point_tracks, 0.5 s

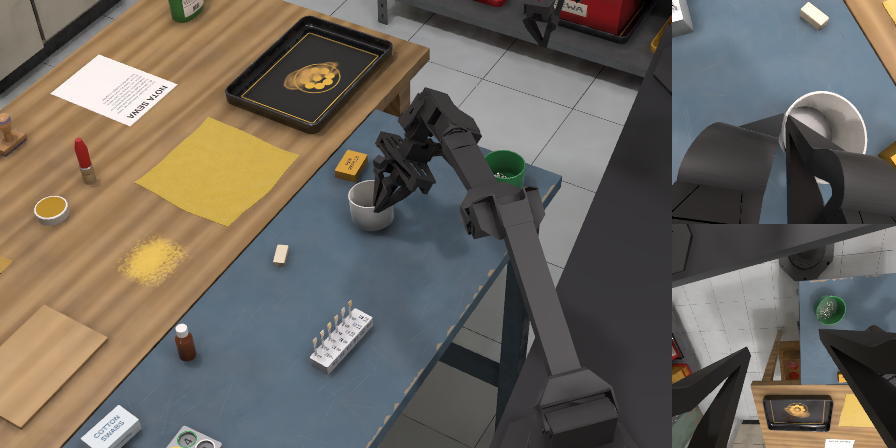R 348 -322 1847, 10 66 74, -37 72 -59, 66. L 74 -30 1888, -41 81 42, -36 -57 74, 4. Camera 1377, -6 -70 -71
0: (549.7, -33.2, 1.758)
1: (552.9, 11.7, 1.872)
2: (539.4, 43.6, 1.821)
10: (410.2, 145.5, 1.837)
11: (376.3, 201.3, 1.897)
12: (381.7, 209.1, 1.879)

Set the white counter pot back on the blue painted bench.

0: (549.7, -33.2, 1.758)
1: (552.9, 11.8, 1.872)
2: (539.4, 43.6, 1.821)
10: (410.5, 146.2, 1.838)
11: (373.9, 197.8, 1.907)
12: (385.2, 214.2, 1.870)
